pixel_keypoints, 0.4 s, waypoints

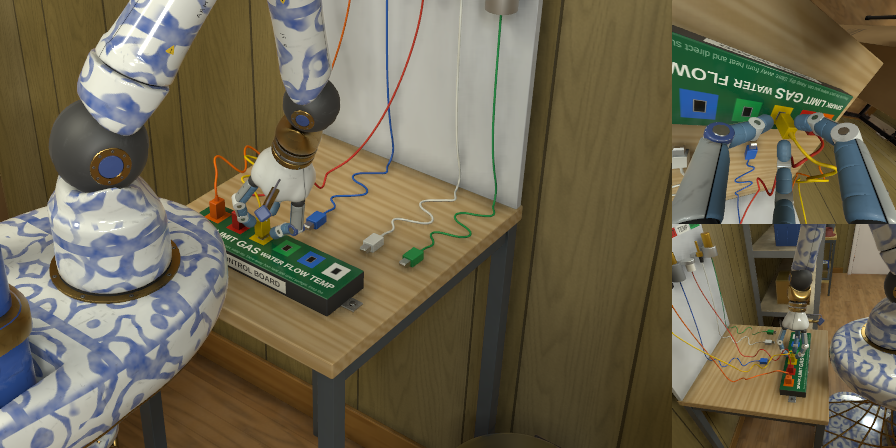R -101 -7 1634, -28 59 76, -63 -71 32, 29, tips 0 -23 146, 19 11 146, -19 11 146. Camera 1717, 0 -83 -56

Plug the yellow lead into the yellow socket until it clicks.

R436386498435494491419457499t500500500i500501501m500500500
